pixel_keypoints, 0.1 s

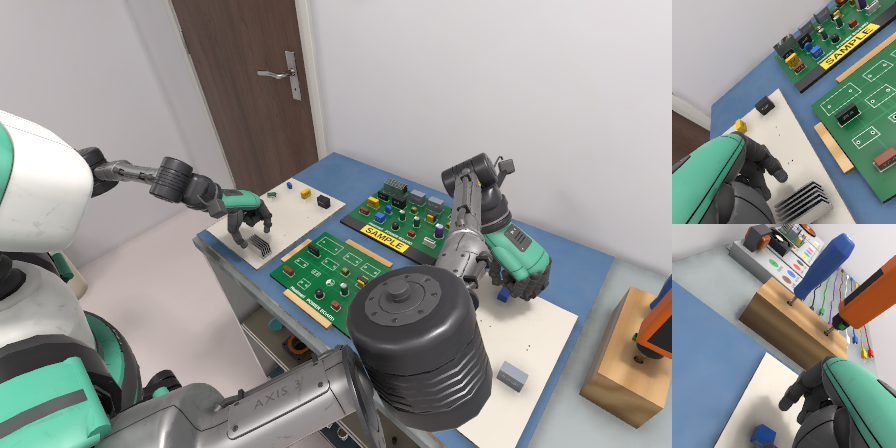R 307 109 585, 10 76 64, 71 40 -58, 21, tips 15 21 124, 15 71 125, 7 44 74, -10 40 66, -21 39 59. L -179 25 743, 10 76 65, -68 52 -51, 29, tips 15 -17 124, 15 -77 126, 6 -44 74, -10 -40 67, -22 -39 60. Base. Camera 551, -10 -76 -64

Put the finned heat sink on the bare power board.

R693516500661582502688602497t500500500i500500500m500500500r500500500l500500500 L405451503412524505427509501t500497500i500504500m500500500r500500500l500500500 B500500500
